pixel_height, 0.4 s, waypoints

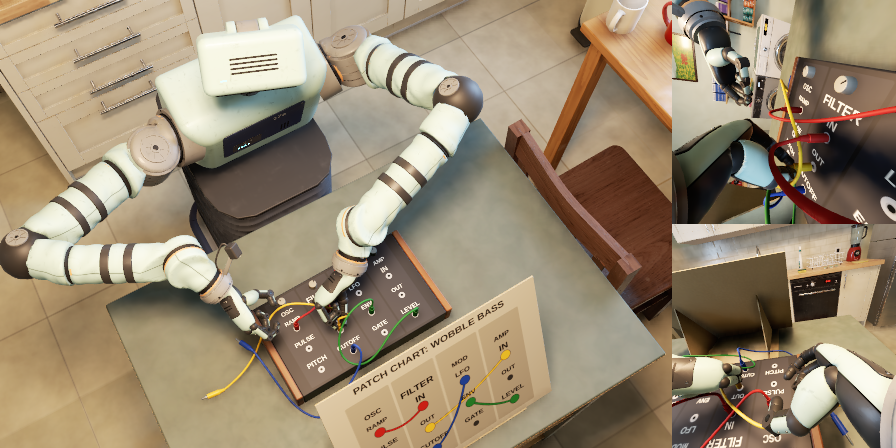R -131 1285 457, 74 63 23, 16 16 -97, 15, tips 14 20 90, 14 59 92, 5 37 62. L -21 1329 456, 25 83 -49, 85 6 53, 0, tips 9 -33 104, 13 -47 106, 6 -37 55. Base. Camera 1414, -2 89 45, 100 2 0

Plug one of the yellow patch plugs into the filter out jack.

R277314129500500500501t500500500i500500500m500500500 L339322086505500501508t504509500i499494500m500500504 B500500500
